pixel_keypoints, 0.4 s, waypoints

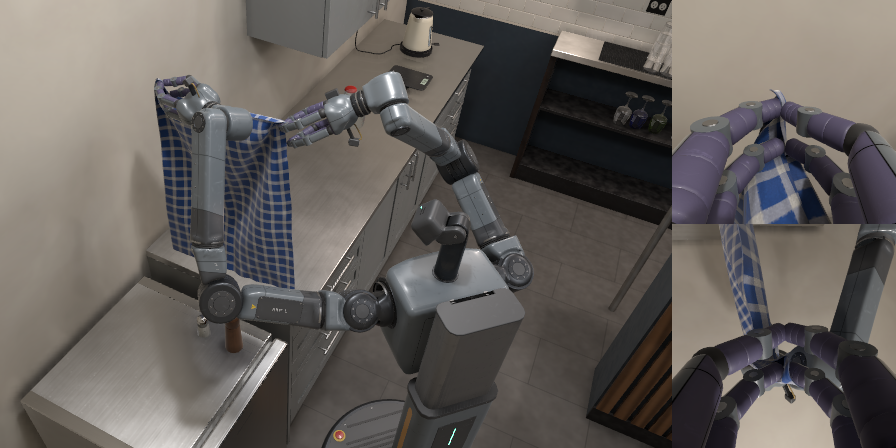R -113 -226 1471, -90 31 32, -14 47 -87, 0, tips 22 -5 176, 22 7 177, -22 9 177, -22 -9 177. L -444 -354 1570, -73 -42 53, 66 -64 39, 0, tips 20 5 174, 22 -9 178, -22 -8 177, -22 10 177. Camera 2449, 7 -72 -69

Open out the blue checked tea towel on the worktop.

R497337499455361499453365499t500529482i500457472m500456470r500545470 L360321501335297500329303500t502474485i500545470m500545470r500455471
